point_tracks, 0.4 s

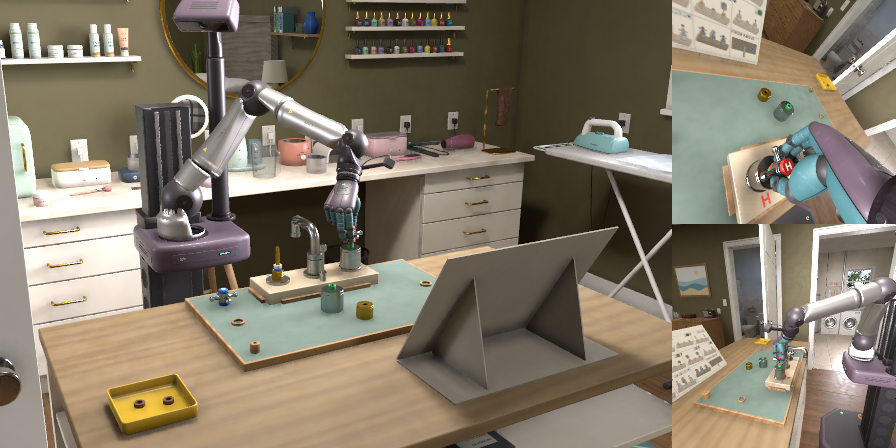R 33 30 1809, 5 94 33, -31 33 -89, 16, tips 15 26 125, 24 57 126, 7 56 126, -10 43 56, -22 42 51. Base. Camera 674, 1 -96 -28
0: (346.3, 189.2, 1.769)
1: (350.5, 232.7, 1.825)
2: (346.3, 237.6, 1.793)
3: (0.015, 0.026, 0.125)
4: (0.024, 0.057, 0.126)
5: (0.007, 0.056, 0.126)
6: (-0.010, 0.043, 0.056)
7: (-0.022, 0.042, 0.051)
base: (0.000, 0.000, 0.000)

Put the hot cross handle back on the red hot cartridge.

0: (346.3, 191.7, 1.771)
1: (350.7, 235.0, 1.828)
2: (346.3, 240.3, 1.794)
3: (0.015, 0.024, 0.125)
4: (0.024, 0.059, 0.126)
5: (0.006, 0.058, 0.126)
6: (-0.010, 0.043, 0.055)
7: (-0.021, 0.041, 0.051)
